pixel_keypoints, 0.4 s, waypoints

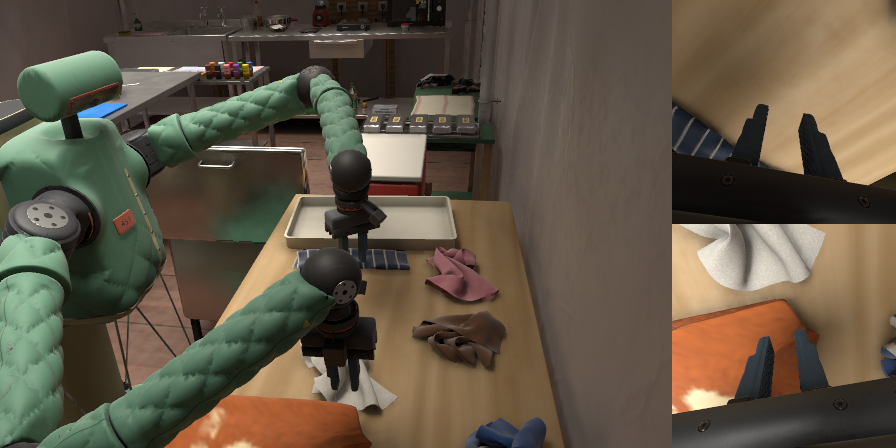R 15 256 886, 10 86 50, 98 0 -21, 22. L 39 76 1209, 5 89 46, -91 23 -35, 31. Base. Camera 746, -4 -89 -46

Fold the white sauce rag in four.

R534626560527710548548713549 L515477500 B500500500
